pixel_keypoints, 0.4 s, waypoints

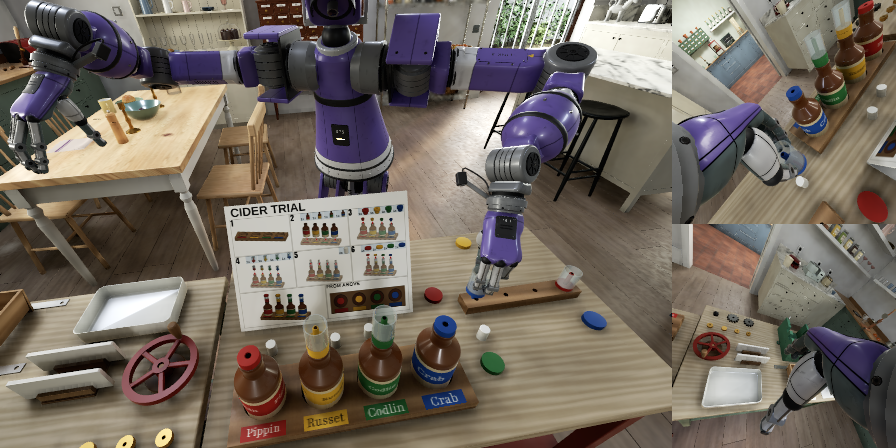R -510 -137 577, 3 78 62, -36 59 -72, 96, tips 15 -12 123, 21 106 124, 4 106 125, -13 107 122. L 286 106 592, 4 78 62, 27 -61 75, 29, tips 16 -23 124, 23 -66 125, 5 -67 125, -10 -43 56. Base. Camera 643, -4 -78 -62

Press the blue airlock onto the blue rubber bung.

R196294500t500500500 L648501314628572334630596345t503460484i498521492m500520491r500500500
